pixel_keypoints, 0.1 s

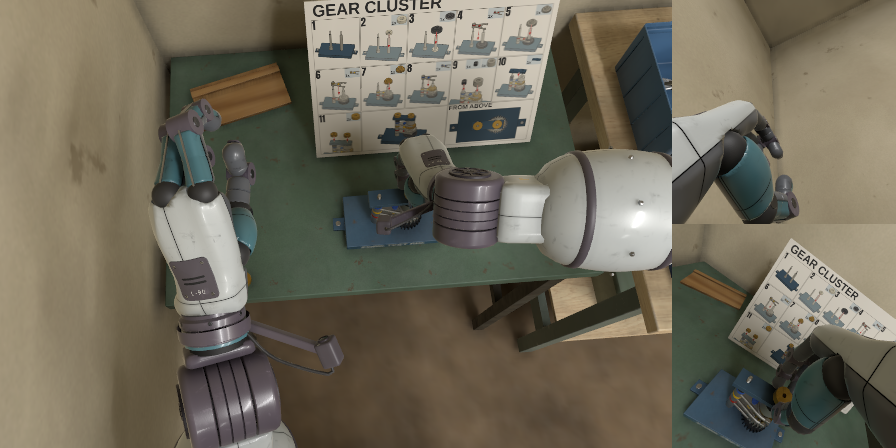R 126 -55 919, 1 32 95, -11 -94 32, 19, tips 21 37 154, 35 76 155, 8 77 155. L -107 -89 521, 2 -89 46, 28 45 85, 14, tips 24 -34 133, 26 -83 135, 9 -54 93. Camera 1849, -1 -33 -95

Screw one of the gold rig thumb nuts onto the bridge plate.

R583389506576456505572420506t500499500i499501500m500501500 L367529500391369496377340503t500500500i500501500m500500500
